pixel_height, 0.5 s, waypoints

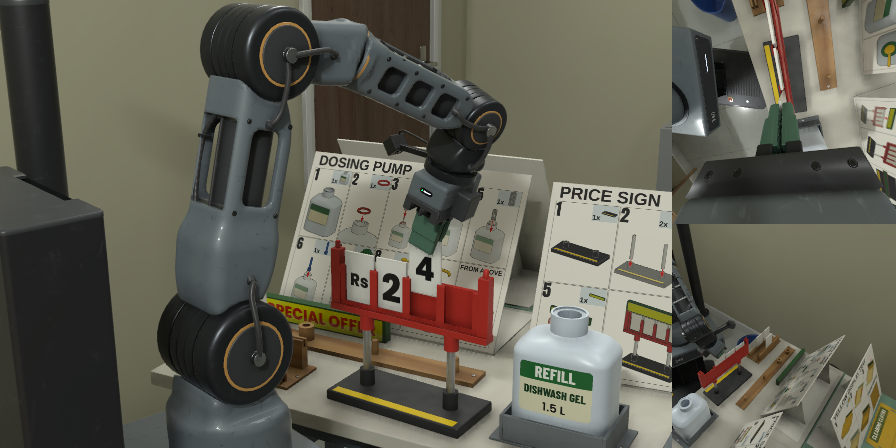R 113 408 1285, -28 94 20, 59 0 81, 2. Camera 663, -1 29 96, 100 2 0

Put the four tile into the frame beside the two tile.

R424248242499500500498
